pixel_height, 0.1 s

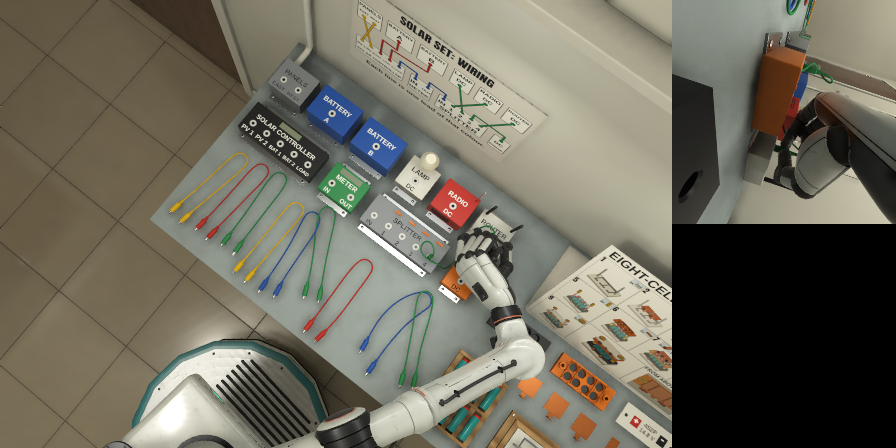R 372 1351 203, 41 35 84, -89 -5 46, 0, tips 22 55 154, 26 79 157, 9 64 89, -15 61 79, -31 60 72. Base. Camera 1404, 1 99 16, 100 -1 0

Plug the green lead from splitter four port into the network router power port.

R491232047500500500501t505520489i504479487m500500500r500500499l500500501 B500500500
